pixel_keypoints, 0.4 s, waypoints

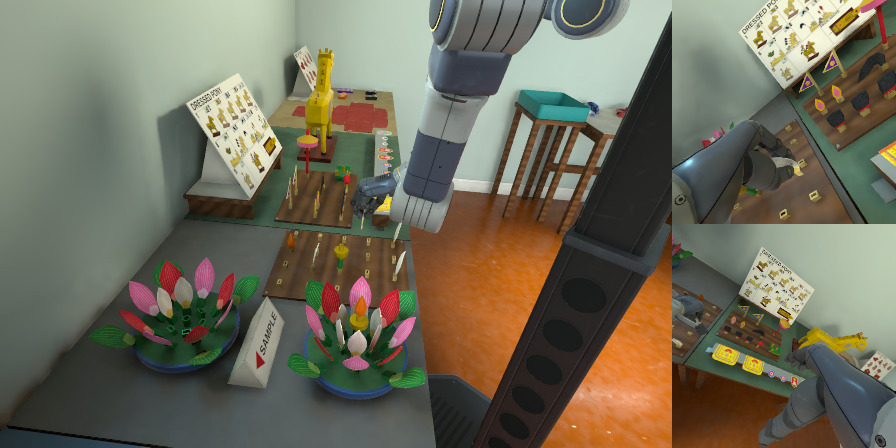R 375 -399 1060, -5 85 53, -94 -22 25, 96, tips 15 -12 123, 21 106 124, 4 106 125, -13 107 122, -28 104 102. L 76 -30 1015, -26 80 54, 96 29 3, 0, tips 15 -39 125, 24 -52 126, 6 -55 125, -10 -41 63, -22 -39 57. Base. Camera 604, 5 -85 -53

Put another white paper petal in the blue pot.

R643215500t500500500 L478395497475458498467453504t502495499i499503499m500502499r500500499l500500500 B500500500
